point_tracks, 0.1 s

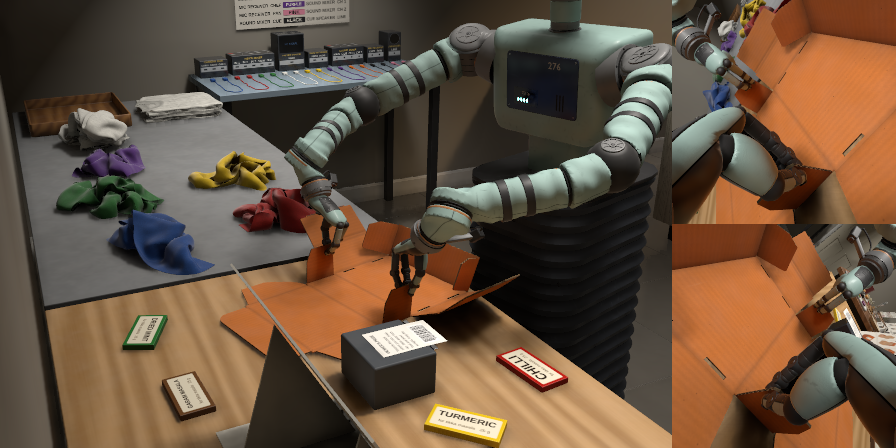R -8 57 1558, -9 95 29, 62 28 -73, 0, tips 13 24 104, 17 34 102, 4 34 103. L 128 118 1395, -9 95 29, 61 28 -74, 0, tips 13 -24 104, 17 -33 102, 4 -34 103. Base. Camera 686, -2 -93 -37
0: (336.5, 194.6, 1.523)
1: (328.2, 248.9, 1.565)
2: (334.2, 251.8, 1.550)
3: (0.013, 0.024, 0.104)
4: (0.017, 0.034, 0.102)
5: (0.004, 0.034, 0.103)
10: (411.7, 224.9, 1.361)
11: (407.8, 288.4, 1.387)
12: (400.5, 284.7, 1.402)
13: (0.013, -0.024, 0.104)
14: (0.017, -0.033, 0.102)
15: (0.004, -0.034, 0.103)
base: (0.000, 0.000, 0.000)

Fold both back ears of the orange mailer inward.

0: (344.2, 194.5, 1.537)
1: (331.5, 248.8, 1.571)
2: (337.4, 251.7, 1.557)
3: (0.016, 0.051, 0.093)
4: (0.014, 0.019, 0.093)
5: (0.005, 0.028, 0.099)
10: (419.7, 224.6, 1.374)
11: (411.1, 288.1, 1.394)
12: (403.7, 284.4, 1.408)
13: (0.016, -0.050, 0.093)
14: (0.015, -0.020, 0.093)
15: (0.005, -0.028, 0.099)
